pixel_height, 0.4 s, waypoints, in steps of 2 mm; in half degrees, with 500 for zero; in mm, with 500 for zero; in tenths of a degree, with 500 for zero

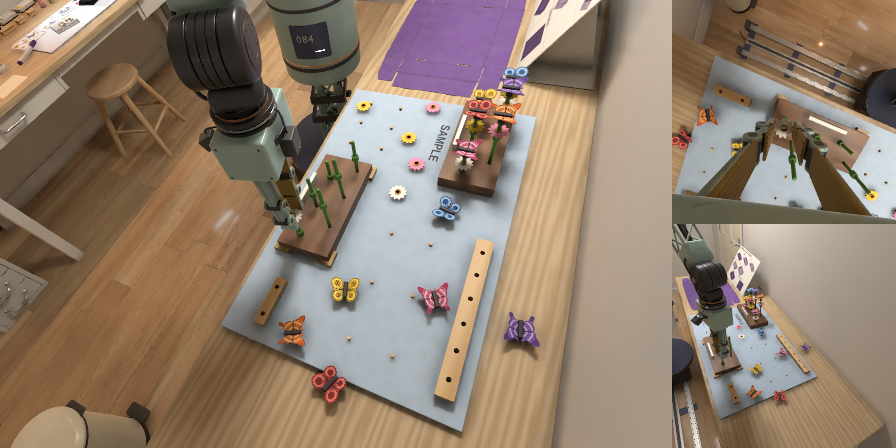R -178 574 409, 0 100 0, 15 0 99, 35. Base. Camera 1531, -13 83 54, 99 15 0

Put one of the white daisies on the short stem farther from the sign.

R290212474500500500498
